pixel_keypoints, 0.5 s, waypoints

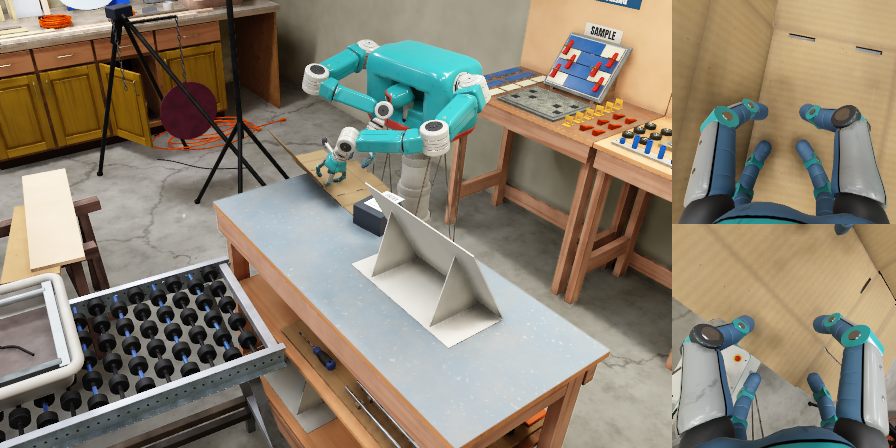R 82 -243 2317, -46 85 25, -48 -47 74, 79, tips 0 -46 123, 46 0 123, 0 47 123, -46 0 123. L -28 -171 2207, -33 52 79, 16 -79 59, 45, tips 0 29 123, 30 0 123, 0 -29 122, -27 0 123. Base. Camera 1067, 0 -84 -54

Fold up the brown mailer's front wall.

R530368496522419494508402498t500500500i500500500m500499500r500500500 L502406503494422507490450500t500500500i500500500m500474503r471500502 B500500501
